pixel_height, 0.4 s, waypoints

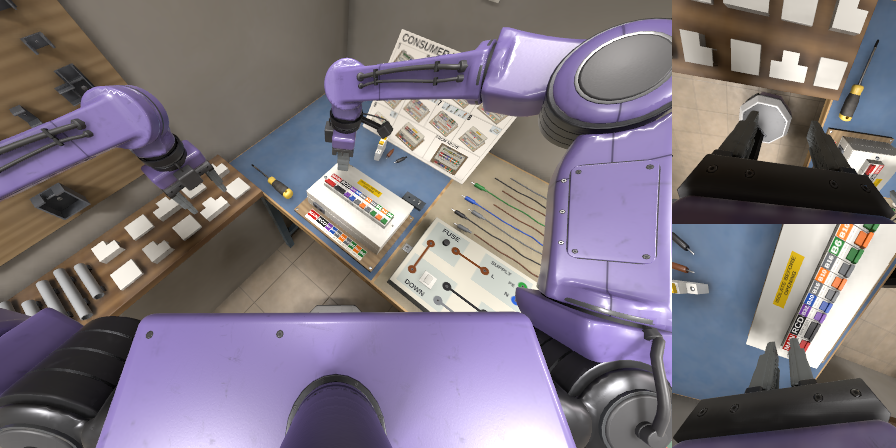R 21 467 413, -1 100 0, -14 0 -99, 19. L -299 433 284, 1 100 0, 66 -1 75, 69. Base. Head 0 64. Camera 618, 0 90 44, 100 0 0

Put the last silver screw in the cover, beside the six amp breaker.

R367166147500423499500 L204195184 B500500500
